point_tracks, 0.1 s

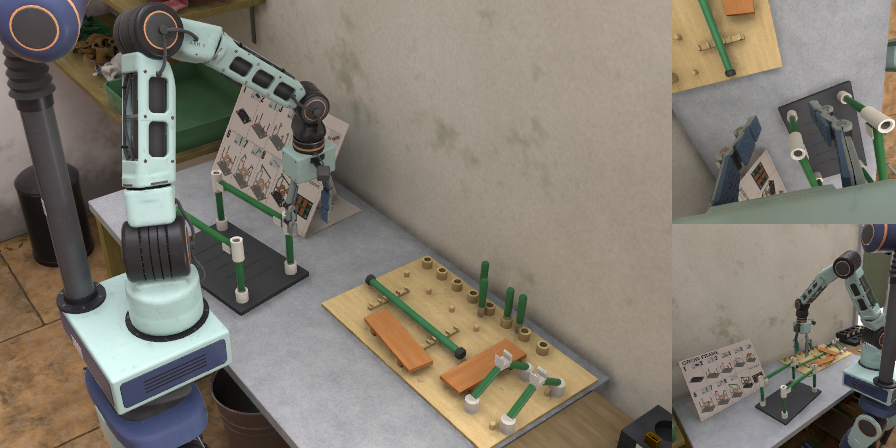R -57 -8 1752, -1 81 59, -79 35 -50, 75. Base. Camera 2012, -1 -83 -56
0: (307.9, 171.7, 1.682)
1: (326.1, 211.7, 1.776)
2: (289.9, 227.2, 1.728)
base: (0.000, 0.000, 0.000)

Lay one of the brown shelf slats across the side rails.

0: (324.0, 187.1, 1.661)
1: (342.7, 227.6, 1.753)
2: (305.5, 243.0, 1.707)
